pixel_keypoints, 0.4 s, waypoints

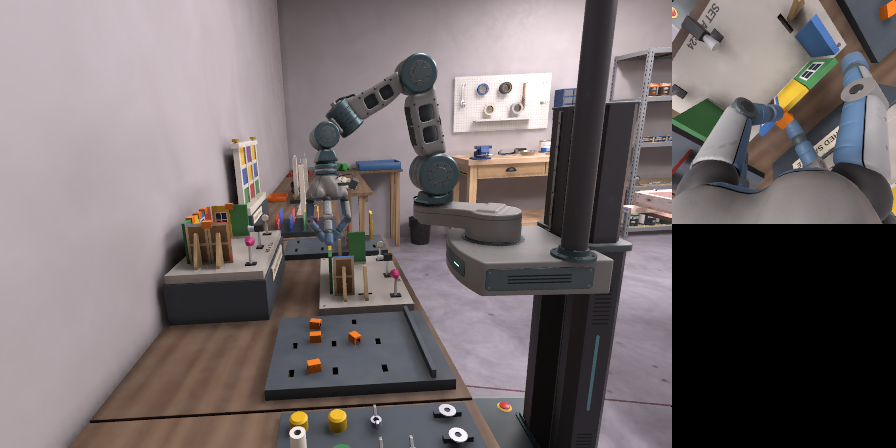R -19 31 1019, 4 100 8, -100 5 -2, 9, tips 0 -14 156, 98 0 156, 0 14 157, -97 0 156. Base. Camera 402, -5 -97 -24

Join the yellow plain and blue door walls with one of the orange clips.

R491454501496520501489520501t500524484i500500500m500460468r500500500 B500500500
